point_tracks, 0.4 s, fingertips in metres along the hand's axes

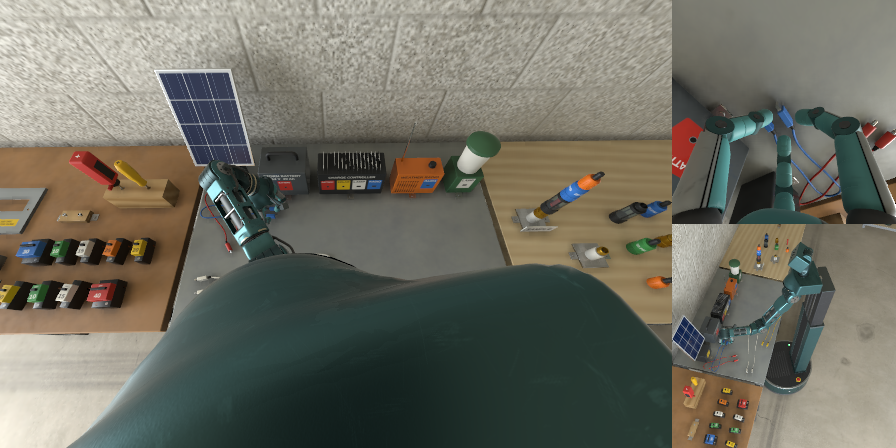R -218 -40 815, 0 43 90, -89 42 -20, 32, tips 0 -24 153, 21 12 152, -21 12 152. Base. Head -25 64. Camera 752, 0 -44 -90
0: (257.9, 190.6, 0.706)
1: (275.7, 207.5, 0.820)
2: (260.8, 214.0, 0.809)
3 thumb: (0.000, -0.024, 0.153)
4 index: (0.021, 0.012, 0.152)
5 middle: (-0.021, 0.012, 0.152)
base: (0.000, 0.000, 0.000)
head: (-0.437, 1.120)

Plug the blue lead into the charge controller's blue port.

0: (259.9, 194.0, 0.722)
1: (276.9, 210.2, 0.835)
2: (262.6, 216.5, 0.825)
3 thumb: (0.000, -0.023, 0.153)
